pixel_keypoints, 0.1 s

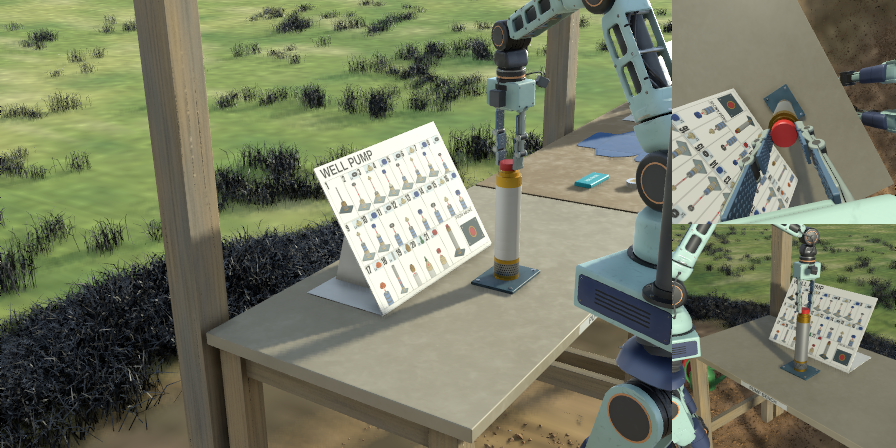R 399 -152 1933, 6 93 36, 57 27 -78, 41. Base. Camera 1656, -4 -94 -35

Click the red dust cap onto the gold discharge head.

R672327501663399499680406503 B500500500
